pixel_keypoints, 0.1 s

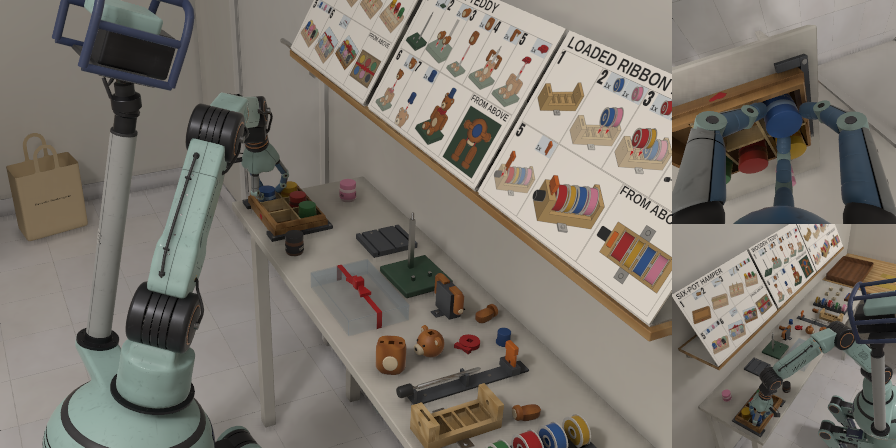R -178 -88 2248, 10 71 70, 33 -69 65, 43, tips 0 -31 146, 25 14 146, -25 14 147. Base. Camera 1065, 0 -87 -48

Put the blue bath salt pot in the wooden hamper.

R423386495427450496435429494t500500500i500500500m500500500
